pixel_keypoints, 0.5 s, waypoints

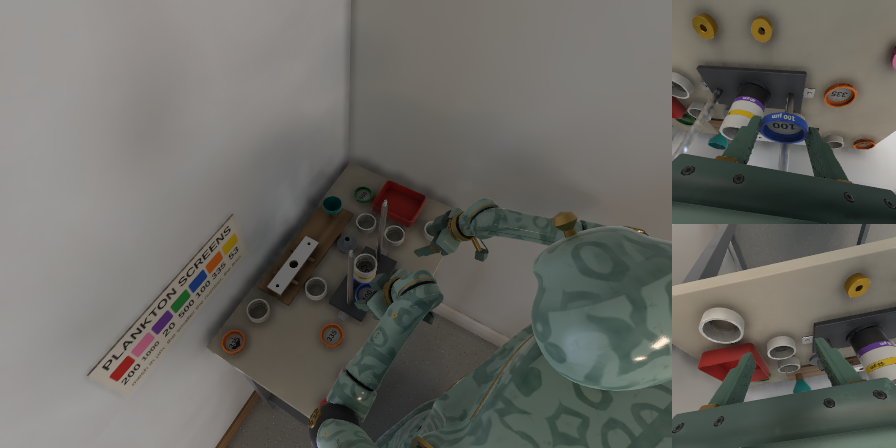R 237 43 1129, -46 26 85, -48 73 -48, 75. L 79 166 998, -38 17 91, -69 61 -40, 56. Base. Camera 1051, -1 -55 -83

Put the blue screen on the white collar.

R631483554608482549594518553 L560537541525567530538535531 B500500500
